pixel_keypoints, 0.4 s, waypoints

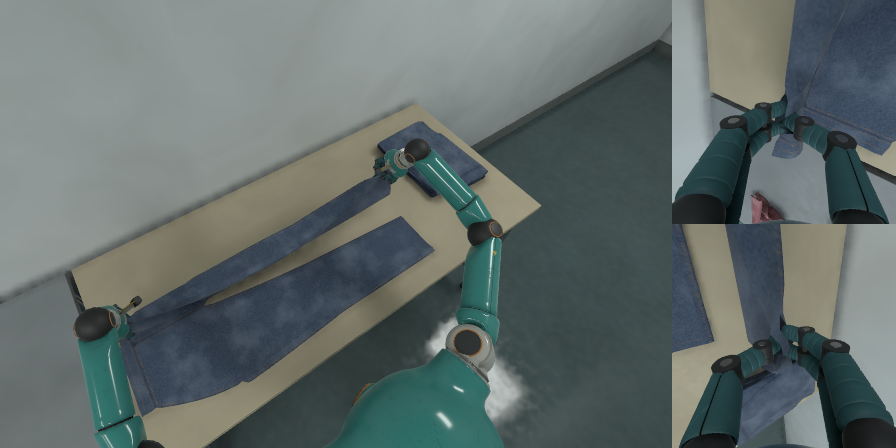R 153 -175 1298, -32 13 94, -47 -88 -4, 0, tips 0 -9 145, 12 5 147, -12 5 147. L -569 260 1023, -27 21 94, 64 76 1, 0, tips 0 7 143, 12 -3 146, -12 -3 146. Base. Camera 1195, 3 -56 -83

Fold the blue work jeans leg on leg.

Rt500530481i500476486m500476486 L275646500290648500285639500t500475484i500523486m500522487 B500500500
